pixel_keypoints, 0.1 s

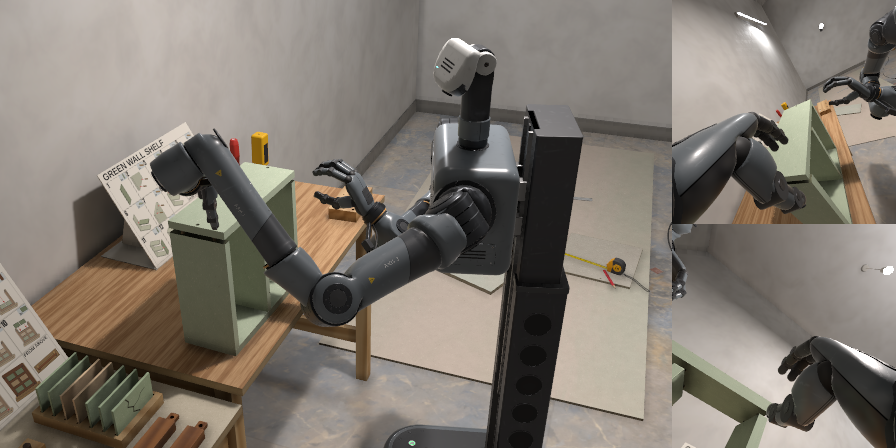R -39 -98 1781, -93 -19 31, 3 -88 -47, 44, tips 17 16 123, 26 77 125, 6 77 124, -15 77 121. L -243 -34 1485, 12 70 71, 4 71 -71, 70, tips 17 -3 124, 27 -90 125, 6 -90 125, -16 -90 121. Base. Camera 1092, -1 -88 -48

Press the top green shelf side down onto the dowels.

R529452500483458501483418499t500500500i500500500m500501500r500500500 L366405500379494502382452499t501500500i500500500m500499500r500500500 B509500461
